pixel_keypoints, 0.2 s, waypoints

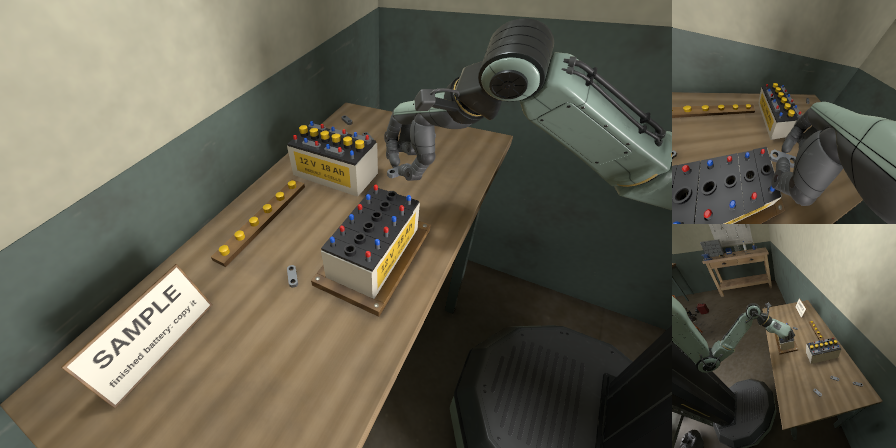R 112 -95 653, -19 76 62, -31 -65 70, 3, tips 22 39 129, 24 69 131, 8 53 77, -13 50 69. Base. Camera 539, -9 -71 -70

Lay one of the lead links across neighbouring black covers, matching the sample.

R567329421550438424545431419t500507497i501495497m500500500r500502499 B500500499
